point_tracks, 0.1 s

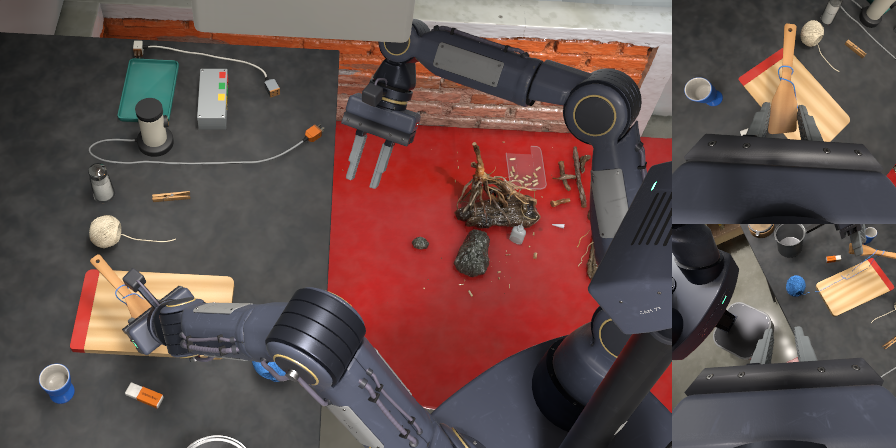R 44 -77 1513, -28 91 31, -92 -35 19, 30. L -307 148 1534, -43 1 90, 73 -58 36, 38. Camera 2309, 3 -55 -83
0: (384.8, 103.9, 1.476)
1: (377.2, 180.3, 1.508)
2: (348.4, 169.8, 1.518)
10: (166.3, 320.4, 1.426)
11: (160.4, 302.9, 1.545)
12: (131.5, 325.2, 1.524)

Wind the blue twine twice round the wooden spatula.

0: (384.9, 103.9, 1.476)
1: (377.2, 180.2, 1.509)
2: (348.4, 169.7, 1.518)
10: (165.4, 322.6, 1.409)
11: (165.5, 301.4, 1.527)
12: (138.8, 316.8, 1.514)
